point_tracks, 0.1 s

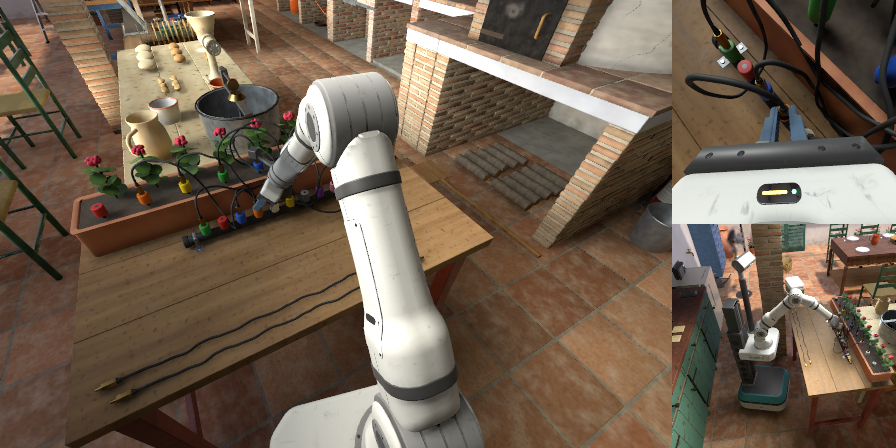R -220 -57 862, -59 49 64, 15 -71 69, 13. Base. Camera 1446, 0 -70 -71
0: (277.7, 178.4, 0.785)
1: (256.0, 207.0, 0.851)
2: (259.8, 199.3, 0.873)
base: (0.000, 0.000, 0.000)

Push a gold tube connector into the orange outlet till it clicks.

0: (278.0, 177.9, 0.784)
1: (255.4, 208.4, 0.844)
2: (260.7, 197.4, 0.877)
base: (0.000, 0.000, -0.001)
